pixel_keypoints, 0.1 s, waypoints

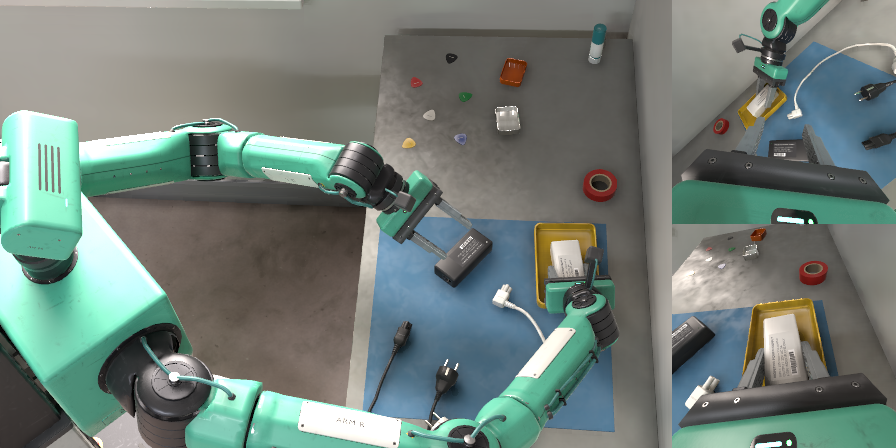R 417 86 1799, 4 -34 94, 100 -6 -7, 50. L 196 22 1700, 78 53 33, -60 77 19, 56. Camera 1627, -9 -53 -85

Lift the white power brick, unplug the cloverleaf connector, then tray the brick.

R743612501706573501755568501 L560461501599545501629490500
